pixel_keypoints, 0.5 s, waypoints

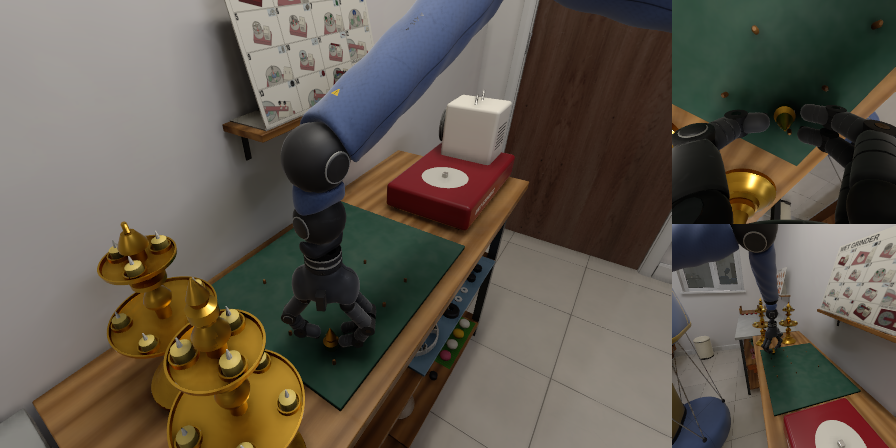R -11 208 672, 5 82 57, 99 3 -14, 34, tips 0 -29 158, 15 28 160, -15 28 159. Base. Camera 1373, -5 -82 -57

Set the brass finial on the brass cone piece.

R491613526479678523510681522t500499500i500500501m500500501 B500500500
